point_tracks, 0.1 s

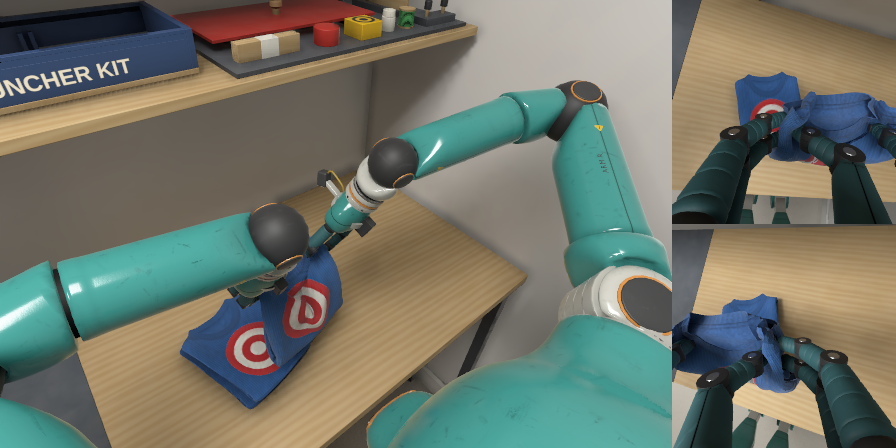R -33 41 742, -49 55 67, 58 -37 72, 3, tips 0 -20 145, 12 1 145, -12 1 146. L -131 103 658, -28 38 88, 71 -53 46, 0, tips 0 14 145, 12 -3 147, -12 -3 146. Base. Camera 738, 3 -76 -65
0: (350.7, 207.8, 0.662)
1: (312.9, 248.2, 0.734)
2: (320.7, 243.0, 0.751)
3: (0.000, -0.020, 0.145)
4: (0.012, 0.001, 0.145)
5: (-0.012, 0.001, 0.146)
10: (263.4, 265.0, 0.552)
11: (259.3, 282.8, 0.662)
12: (249.2, 290.3, 0.653)
13: (0.000, 0.014, 0.145)
14: (0.012, -0.003, 0.147)
15: (-0.012, -0.003, 0.146)
base: (0.000, 0.000, 0.000)

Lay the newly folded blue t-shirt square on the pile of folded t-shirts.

0: (350.9, 207.8, 0.662)
1: (313.4, 247.8, 0.735)
2: (320.3, 243.3, 0.750)
3: (0.000, 0.012, 0.127)
4: (0.012, -0.020, 0.133)
5: (-0.012, -0.024, 0.131)
10: (263.7, 264.9, 0.552)
11: (259.4, 282.8, 0.662)
12: (249.4, 290.2, 0.653)
13: (0.000, -0.017, 0.127)
14: (0.012, 0.022, 0.131)
15: (-0.012, 0.020, 0.132)
base: (-0.017, -0.006, 0.088)
